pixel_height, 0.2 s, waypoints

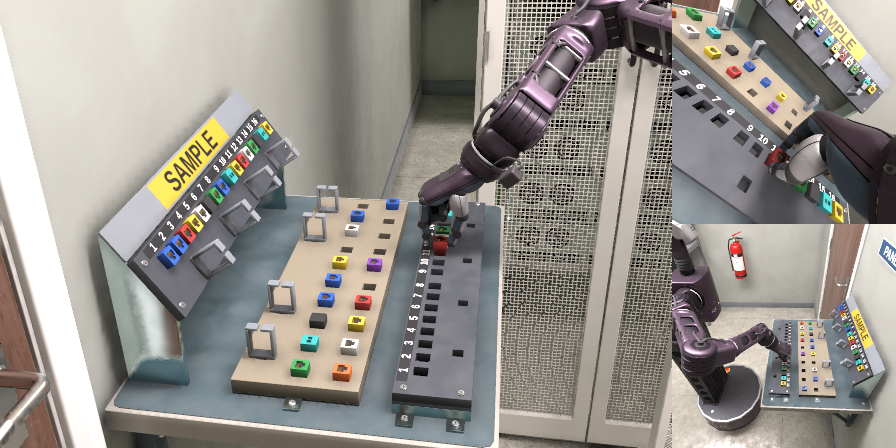R 126 550 965, -1 100 -1, -98 -1 18, 8, tips 13 25 105, 13 53 106, 6 38 52, -9 36 47, -18 35 43. Base. Camera 597, -2 47 88, 100 5 0

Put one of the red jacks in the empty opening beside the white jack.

R440241042500500500492t501510497i502490497m500500500r500499501l500500500 B500500500
